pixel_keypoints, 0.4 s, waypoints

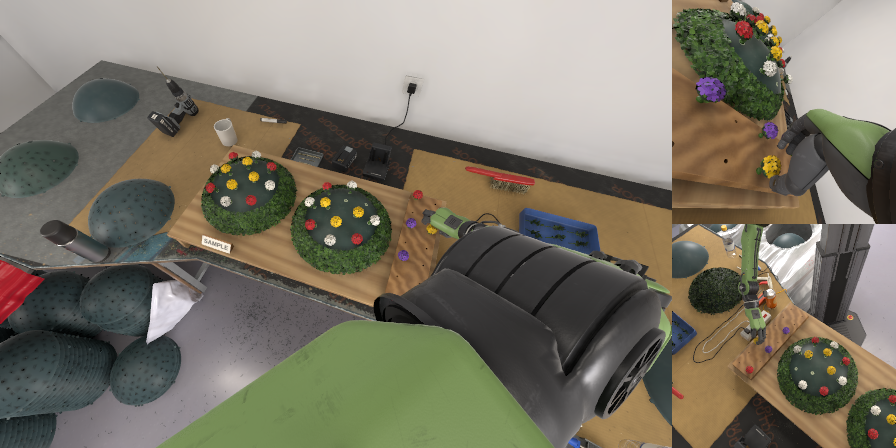R 318 7 878, 8 9 99, -75 -65 12, 42, tips 15 19 124, 24 76 126, 6 75 125, -10 40 66. Head -33 60. Camera 939, 0 -50 -87

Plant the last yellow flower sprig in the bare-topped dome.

R605501523599512520590501518t500509500i500490500m500492500r500500500 E501500
